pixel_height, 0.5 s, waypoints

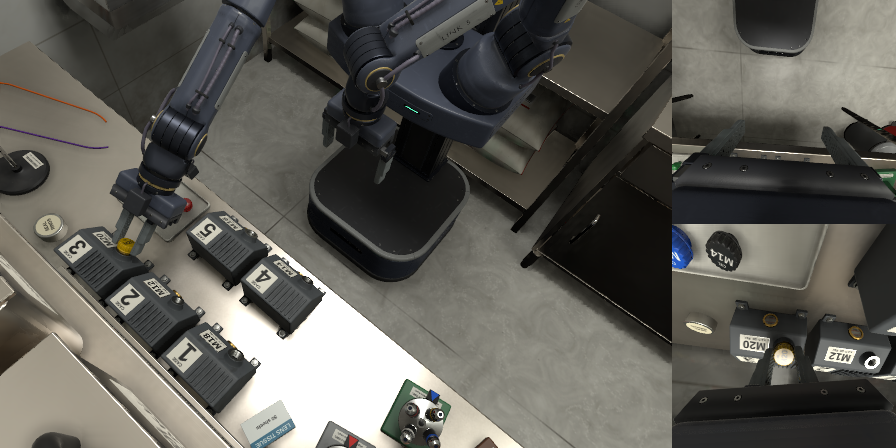R -305 763 375, -45 70 -55, 85 17 -50, 29. L 88 676 520, 0 100 0, 77 0 -64, 110. Camera 840, 7 87 49, 100 -8 0

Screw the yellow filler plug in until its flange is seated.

R128241075439597424471 L353157164500500500500
